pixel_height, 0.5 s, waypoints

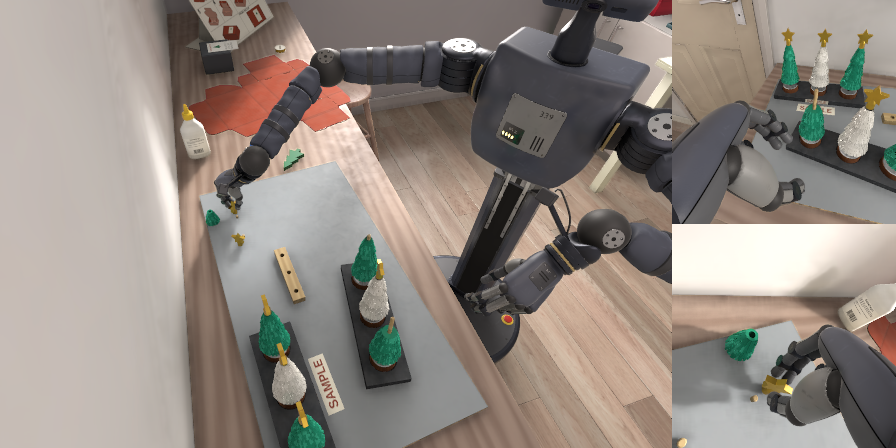R -287 832 799, 0 100 0, -85 0 52, 15, tips 15 30 124, 24 61 126, 6 60 126, -10 40 66, -21 39 59. L 279 643 399, -44 85 31, 61 3 79, 43, tips 15 -18 124, 24 -75 125, 6 -76 125, -9 -40 66, -22 -39 59. Base. Camera 883, 1 75 66, 100 -1 0

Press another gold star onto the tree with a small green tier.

R232203050500500500485t500508500i500490500m500491500r500500499l500500500 L480289239500500500501t500500500i500500500m500500500r500500500l500500499 B500500500
